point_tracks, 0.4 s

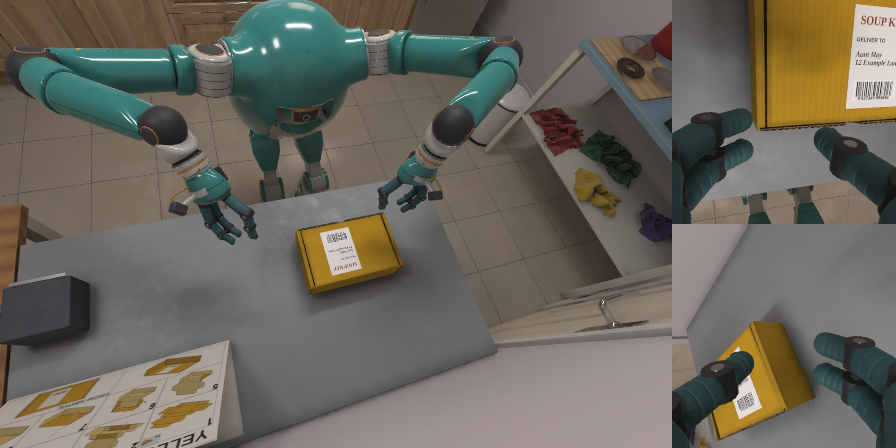R -194 19 642, 41 77 49, -82 9 56, 40, tips 0 -29 146, 12 28 147, -12 28 147. L 138 -48 752, -33 57 75, -90 5 -44, 41, tips 0 29 145, 12 -29 147, -12 -29 146. Base. Camera 798, 15 -40 -90
0: (204.6, 183.5, 0.584)
1: (250.3, 231.2, 0.625)
2: (231.1, 233.3, 0.659)
3: (0.000, -0.029, 0.146)
4: (0.012, 0.028, 0.147)
5: (-0.012, 0.028, 0.147)
10: (419.2, 167.9, 0.662)
11: (382.1, 203.5, 0.739)
12: (402.7, 202.8, 0.765)
13: (0.000, 0.029, 0.145)
14: (0.012, -0.029, 0.147)
15: (-0.012, -0.029, 0.146)
base: (0.000, 0.000, 0.000)

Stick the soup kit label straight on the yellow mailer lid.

0: (204.7, 183.5, 0.584)
1: (250.4, 231.3, 0.625)
2: (231.1, 233.3, 0.659)
5: (-0.012, 0.028, 0.146)
10: (453.1, 148.0, 0.684)
11: (414.7, 186.9, 0.756)
12: (433.7, 187.3, 0.782)
14: (0.012, -0.028, 0.147)
15: (-0.012, -0.028, 0.146)
